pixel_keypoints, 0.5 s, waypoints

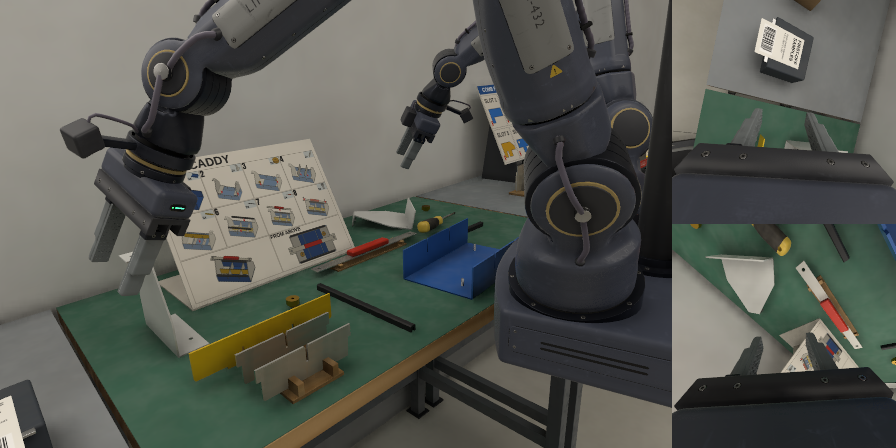R 163 -162 1100, -35 76 55, 4 60 -80, 58. L -246 48 514, -44 87 23, -72 -50 48, 58. Base. Camera 1253, -6 -95 -30

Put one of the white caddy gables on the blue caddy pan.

R533378650528437629530451622 L317420501 B500500500
